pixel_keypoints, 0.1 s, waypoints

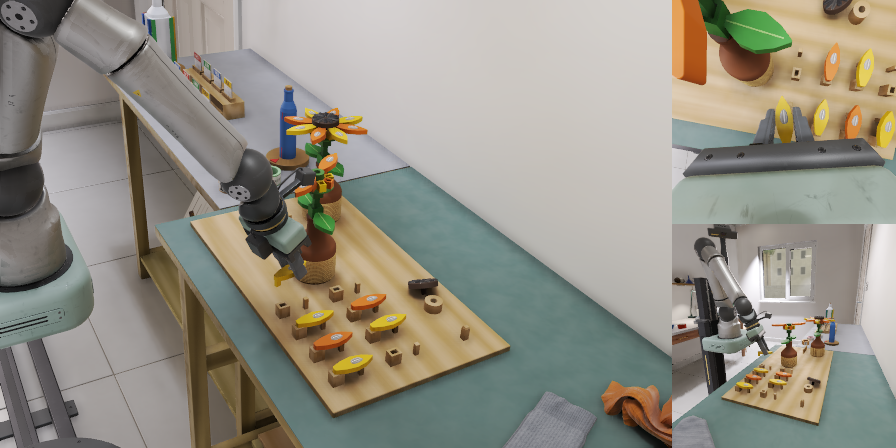R -72 71 1256, 26 64 72, 70 39 -60, 24. Base. Camera 816, 5 -85 -52

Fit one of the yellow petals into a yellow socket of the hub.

R428479484441543484452549498 B500500500
